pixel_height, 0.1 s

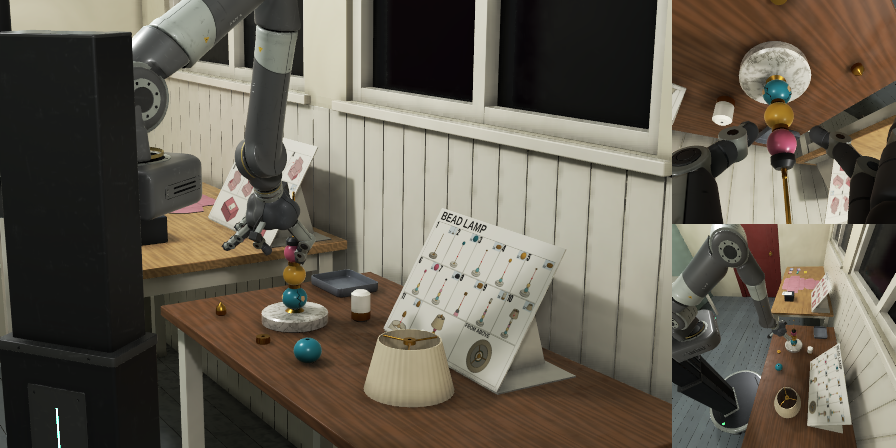R -118 566 2176, 12 84 53, -91 -12 40, 59, tips 0 -42 176, 30 122 160, 0 40 178, -30 123 159. Base. Camera 749, 0 23 97, 100 0 0

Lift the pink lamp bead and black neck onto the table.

R286250179500500500501t500500500i500504496m500500500r500502498 B500500500
